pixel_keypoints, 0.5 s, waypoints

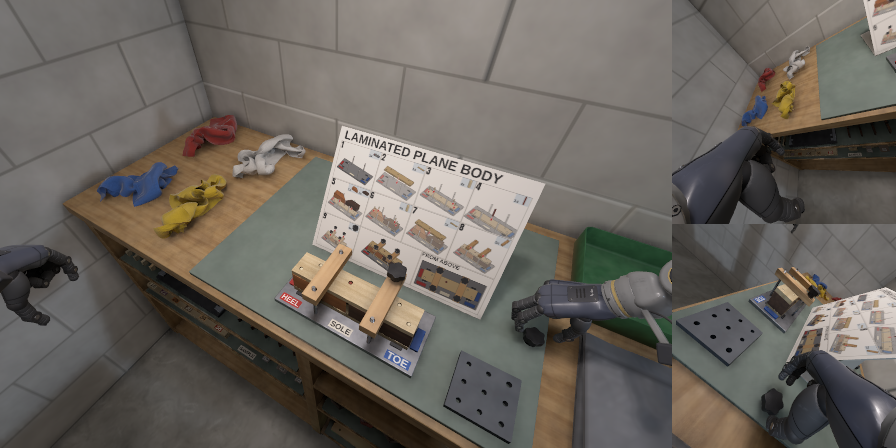R 390 203 609, 0 69 72, -91 -31 29, 51, tips 15 14 124, 24 80 125, 6 80 125, -10 41 65, -21 39 59. L -459 117 524, 0 70 72, 0 72 -70, 44, tips 15 -6 124, 15 -87 125, 6 -44 74, -10 -40 66, -21 -39 59. Base. Head 0 46. Camera 641, 0 -69 -72

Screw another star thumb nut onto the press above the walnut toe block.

R729616523715673520681653518t500505500i500494500m500494500r500500500l500500500 L168535500210631500234580500i500500500m500500500r500500500l500500500 B500500500
